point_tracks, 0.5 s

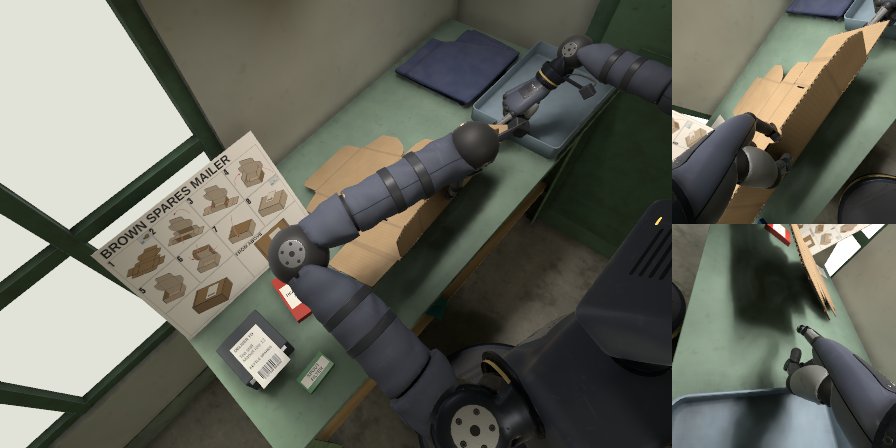R 480 -255 1075, 15 49 86, -96 29 0, 0, tips 26 84 87, 27 144 97, 5 40 64, -10 38 59, -21 38 54. L 228 -54 812, 25 67 70, 38 59 -71, 27, tips 17 -50 119, 20 -65 123, 1 -118 127, -13 -52 121, -27 -54 109. Camera 1712, -14 -50 -86
0: (525.2, 93.4, 0.972)
1: (517.2, 126.8, 1.075)
2: (510.0, 128.9, 1.075)
3: (0.026, 0.084, 0.087)
4: (0.027, 0.144, 0.097)
5: (0.005, 0.040, 0.064)
6: (-0.010, 0.038, 0.059)
7: (-0.021, 0.038, 0.054)
10: (443.7, 148.8, 0.728)
11: (454.1, 202.6, 0.795)
12: (440.7, 190.0, 0.828)
13: (0.017, -0.050, 0.119)
14: (0.020, -0.065, 0.123)
15: (0.001, -0.118, 0.127)
16: (-0.013, -0.052, 0.121)
17: (-0.027, -0.054, 0.109)

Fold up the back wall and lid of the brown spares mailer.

0: (525.7, 93.5, 0.972)
1: (517.3, 127.0, 1.075)
2: (510.2, 129.1, 1.075)
3: (0.026, 0.084, 0.088)
5: (0.006, 0.041, 0.064)
7: (-0.020, 0.037, 0.055)
10: (443.8, 147.7, 0.726)
11: (452.1, 199.9, 0.798)
12: (442.8, 191.2, 0.821)
13: (0.018, -0.064, 0.112)
14: (0.020, -0.058, 0.122)
16: (-0.012, -0.047, 0.119)
